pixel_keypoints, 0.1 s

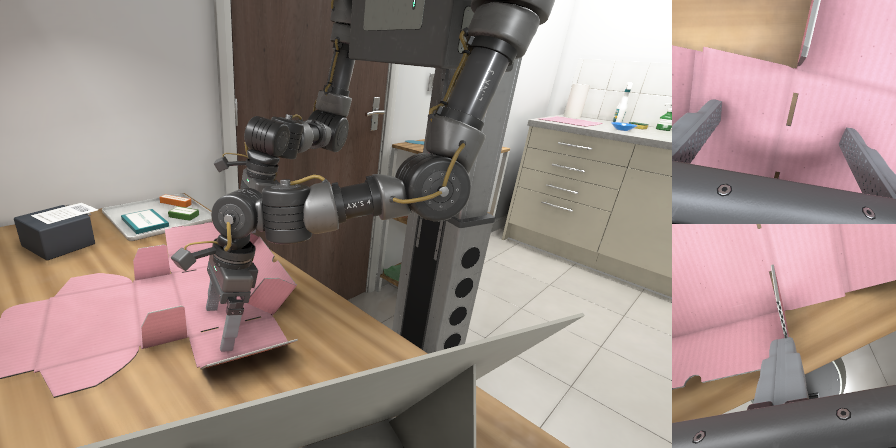R -193 6 912, -23 92 31, -44 -38 81, 0. L -205 174 705, -25 92 29, -45 -38 81, 110. Base. Camera 468, 6 -92 -40

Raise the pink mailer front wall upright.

R408430484402510482399504489 L396565507378624510393691504 B500500500
